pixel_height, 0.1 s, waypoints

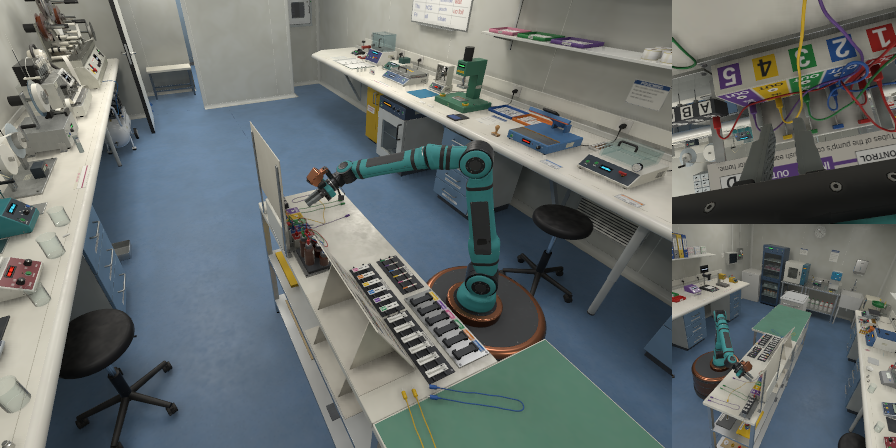R -130 865 1362, -79 49 -36, 41 -1 -91, 21. Camera 981, 0 59 81, 100 1 0

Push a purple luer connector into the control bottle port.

R322194139513500471503
